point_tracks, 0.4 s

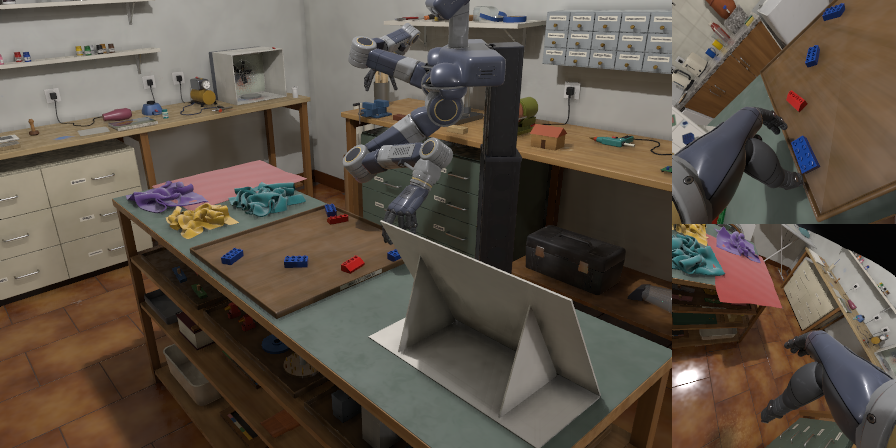R 188 -566 2314, 5 92 39, -99 -1 14, 96, tips 15 -12 123, 21 106 124, 4 106 125, -13 107 122, -28 104 102. L 177 28 1516, 5 92 38, 81 -26 53, 74, tips 15 -2 125, 24 -91 126, 6 -92 125, -10 -40 66, -22 -39 59. Base. Camera 707, -5 -92 -39
0: (379.9, 56.9, 2.267)
1: (394.4, 86.5, 2.306)
2: (366.4, 87.2, 2.322)
3: (0.015, -0.012, 0.123)
4: (0.021, 0.106, 0.124)
5: (0.004, 0.106, 0.125)
6: (-0.013, 0.107, 0.122)
7: (-0.028, 0.104, 0.102)
10: (399.9, 191.7, 1.470)
11: (412.7, 228.7, 1.541)
12: (386.9, 238.1, 1.491)
13: (0.015, -0.002, 0.125)
14: (0.024, -0.091, 0.126)
15: (0.006, -0.092, 0.125)
16: (-0.010, -0.040, 0.066)
17: (-0.022, -0.039, 0.059)
base: (0.000, 0.000, 0.000)

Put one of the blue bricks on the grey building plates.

0: (380.0, 57.0, 2.267)
1: (394.5, 86.5, 2.306)
2: (366.5, 87.2, 2.321)
10: (398.4, 195.1, 1.477)
11: (411.6, 231.6, 1.548)
12: (385.6, 241.1, 1.499)
14: (0.024, -0.092, 0.126)
17: (-0.021, -0.039, 0.059)
